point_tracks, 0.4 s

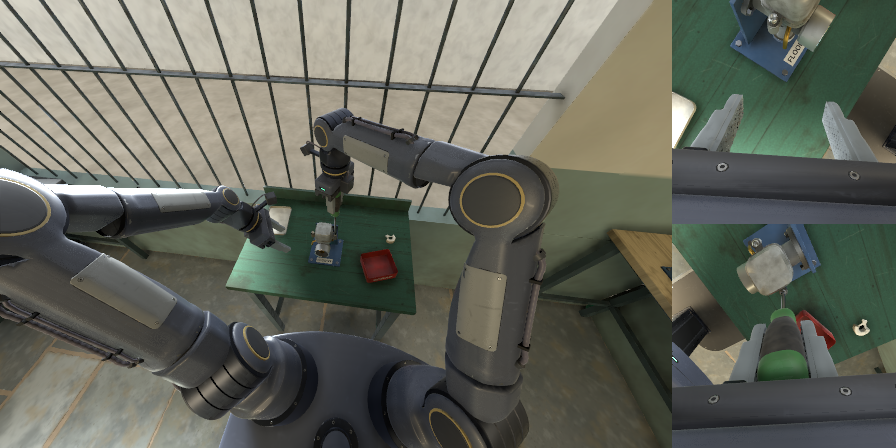R -3 -54 629, -1 61 79, 53 -67 52, 29. L -163 44 690, 47 40 79, 34 74 -58, 70. Base. Head 9 52. Camera 1535, 0 -61 -79
0: (334.3, 169.8, 0.534)
1: (329.3, 209.4, 0.616)
2: (338.6, 198.5, 0.641)
10: (252.5, 221.7, 0.595)
11: (285.2, 249.3, 0.664)
12: (279.2, 226.4, 0.716)
base: (0.000, 0.000, 0.000)
head: (0.155, 0.907)

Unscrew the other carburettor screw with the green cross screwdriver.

0: (334.0, 170.6, 0.534)
1: (336.9, 209.5, 0.618)
2: (331.0, 200.3, 0.640)
10: (252.4, 221.7, 0.595)
11: (285.2, 249.3, 0.664)
12: (279.2, 226.4, 0.716)
